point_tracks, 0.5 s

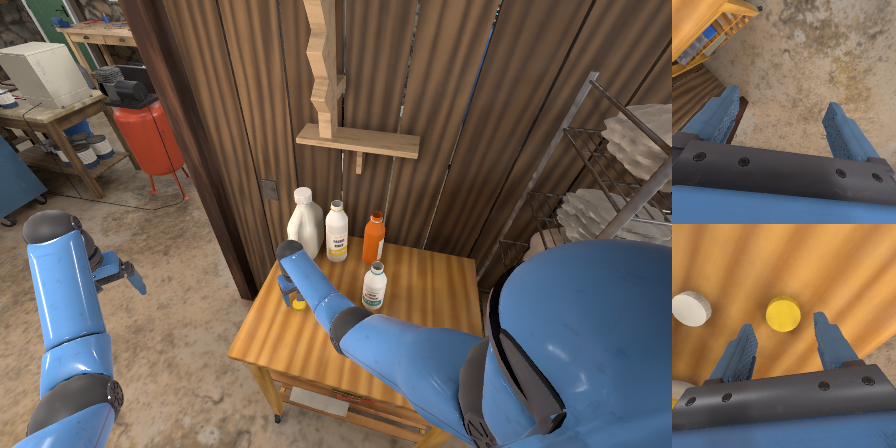R -128 242 964, 0 72 69, -86 35 -36, 64. L -515 173 682, 0 72 69, -86 35 -36, 94. Camera 1748, 0 -72 -69
0: (292.9, 274.2, 0.881)
1: (307.9, 290.4, 0.979)
2: (284.9, 301.5, 0.949)
10: (86.0, 264.6, 0.599)
11: (87.8, 307.3, 0.661)
12: (143.0, 286.0, 0.703)

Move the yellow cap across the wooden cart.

0: (293.9, 278.9, 0.896)
1: (308.5, 294.4, 0.995)
2: (285.9, 305.4, 0.964)
10: (85.9, 264.6, 0.599)
11: (87.8, 307.3, 0.661)
12: (143.0, 286.0, 0.703)
